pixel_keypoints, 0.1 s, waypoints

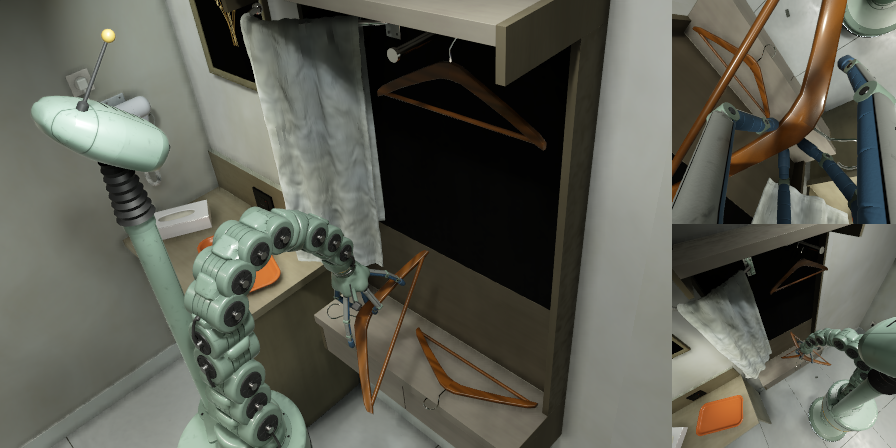R 83 215 1607, 32 57 76, -70 -40 59, 29, tips 0 -21 191, 103 -33 189, 13 19 191, -11 15 190, -103 -33 189. Camera 1503, -15 -79 -59

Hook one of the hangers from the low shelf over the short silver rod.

R519571467540607474532594469t500542478i500500500m479469484r514468485l500500500
